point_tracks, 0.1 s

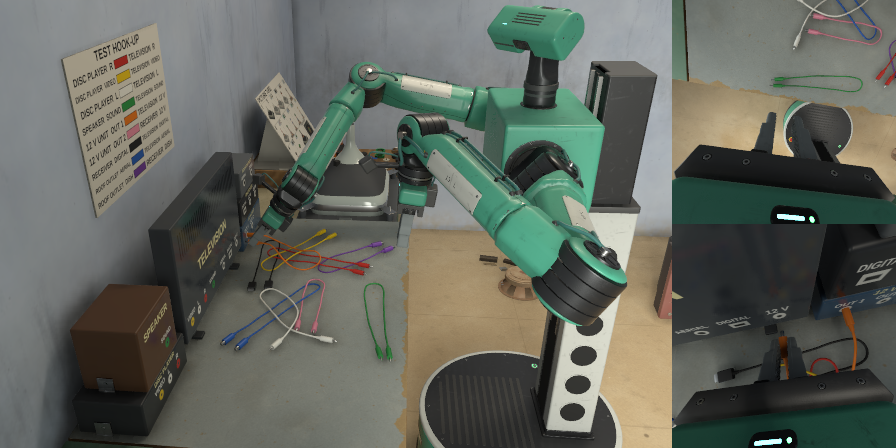R -214 41 1583, -60 67 44, 16 -44 88, 10. L 128 25 1153, -12 88 46, 12 -45 89, 22. Base. Camera 809, -2 -90 -44
0: (279.1, 207.6, 1.530)
1: (252.0, 241.3, 1.569)
2: (255.1, 235.9, 1.596)
10: (413.2, 178.7, 1.098)
11: (402.2, 231.1, 1.172)
12: (401.8, 241.2, 1.135)
base: (0.000, 0.000, 0.000)

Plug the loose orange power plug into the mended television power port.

0: (278.7, 207.7, 1.534)
1: (251.8, 240.9, 1.575)
2: (253.6, 237.4, 1.592)
10: (413.2, 178.9, 1.098)
11: (402.2, 231.2, 1.172)
12: (401.9, 241.5, 1.134)
